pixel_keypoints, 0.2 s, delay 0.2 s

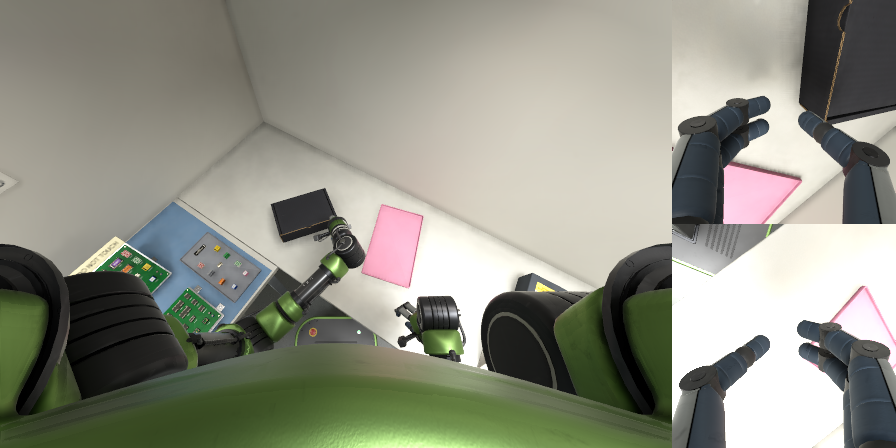R 216 294 727, -17 16 97, -47 -88 6, 25, tips 0 -22 146, 12 20 146, -12 20 147. L -5 31 883, -11 10 99, -26 -96 7, 26, tips 0 22 145, 12 -21 147, -12 -21 146. Base. Head 0 63. Camera 903, 0 -45 -89

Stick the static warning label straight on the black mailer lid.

R590655500573651500564628501t500500499i500500500m500500500 L501507499496502499499519499t500500500i500500500m500499501 B452399454 E501500
